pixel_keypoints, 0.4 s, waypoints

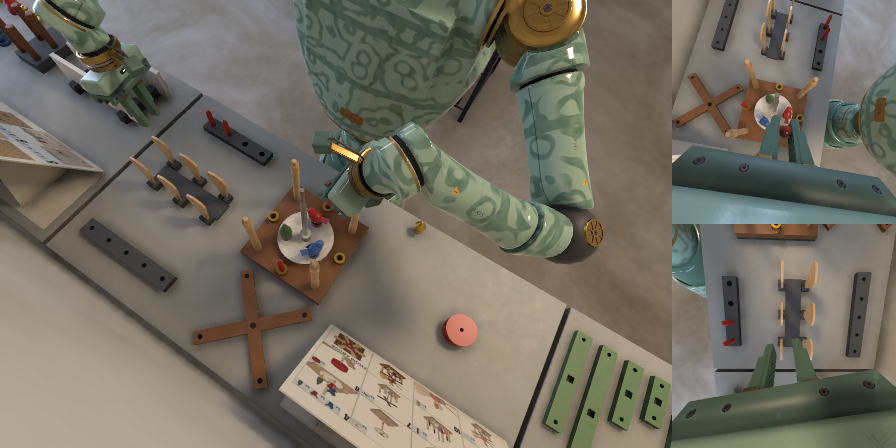R -381 -220 735, 14 52 84, -32 83 -46, 24. L -12 -58 622, -47 8 88, 54 -76 36, 13. Base. Camera 832, 5 -40 -92

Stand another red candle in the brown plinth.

R273257500 L537523714506521676501533685 B500500500
